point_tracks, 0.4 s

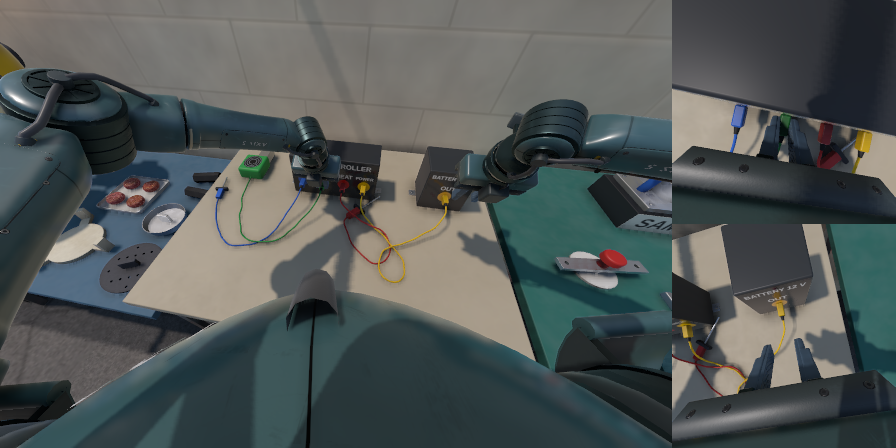R 280 -62 482, 8 24 97, 98 13 -11, 30. L -39 -114 635, 7 25 97, 98 14 -11, 13. Base. Head -4 52. Camera 488, 0 -62 -78
0: (501.2, 167.4, 0.366)
1: (453.3, 192.6, 0.485)
2: (477.6, 195.4, 0.479)
10: (314.4, 160.9, 0.520)
11: (326.8, 183.5, 0.634)
12: (315.5, 182.0, 0.637)
base: (0.000, 0.000, 0.000)
head: (-0.074, 0.904)

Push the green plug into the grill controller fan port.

0: (500.3, 167.1, 0.369)
1: (452.9, 192.4, 0.488)
2: (477.0, 195.2, 0.482)
10: (313.6, 161.8, 0.518)
11: (324.3, 183.6, 0.633)
12: (317.5, 182.8, 0.636)
base: (0.001, 0.000, -0.001)
